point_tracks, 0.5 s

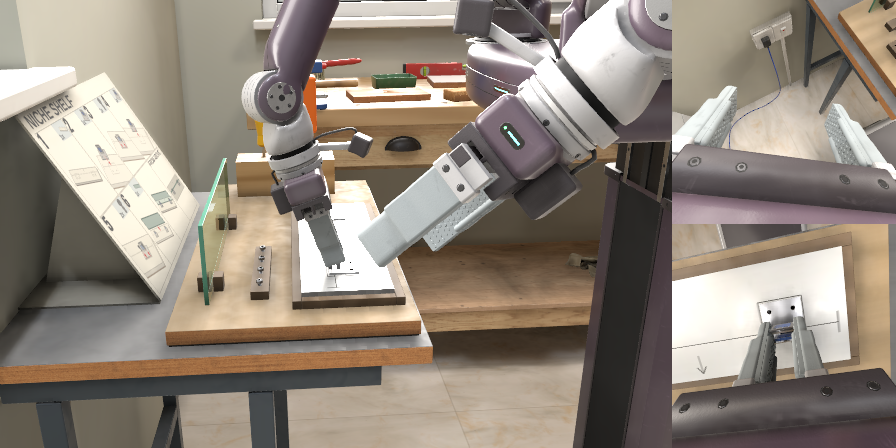R -5 38 904, 34 88 34, 7 33 -94, 21. L 56 8 487, -68 60 42, 48 -7 88, 94. Base. Camera 1190, -1 -94 -34
0: (300.2, 171.0, 0.864)
1: (330.3, 244.9, 0.924)
2: (332.2, 256.2, 0.885)
10: (543.8, 126.2, 0.437)
11: (437.1, 227.5, 0.537)
12: (378.4, 240.3, 0.437)
base: (0.000, 0.000, 0.000)

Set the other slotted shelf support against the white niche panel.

0: (299.2, 173.0, 0.866)
1: (330.1, 249.5, 0.915)
2: (331.0, 255.0, 0.896)
10: (544.6, 125.9, 0.437)
11: (437.7, 227.2, 0.537)
12: (379.1, 240.0, 0.437)
